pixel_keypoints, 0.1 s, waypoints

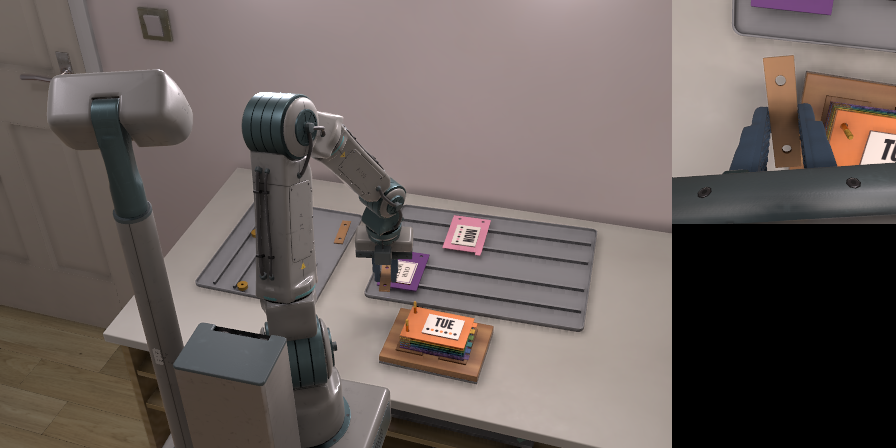R 102 104 1800, 7 71 70, 99 3 -13, 22. Base. Camera 1285, -6 -80 -59

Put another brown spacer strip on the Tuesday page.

R568546474561605477579610474 B500500500
